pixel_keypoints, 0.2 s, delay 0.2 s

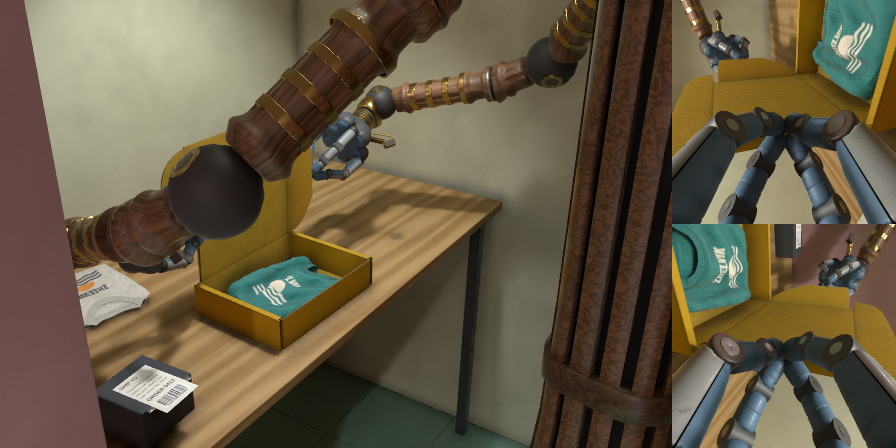R -47 -120 1657, -55 62 -56, -70 -70 -8, 4, tips 0 -12 178, 12 0 178, 0 12 178, -12 0 178. L -266 16 1379, 55 -6 83, 45 86 -24, 4, tips 0 13 179, 13 0 179, 0 -11 178, -13 0 180. Base. Camera 829, -1 -90 -43

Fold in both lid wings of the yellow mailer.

R506377491480427491474418491t500502499i497501498m500497498r503500498 L317516506368519505362498506t500499500i499499500m500497501r502499499 B500500500
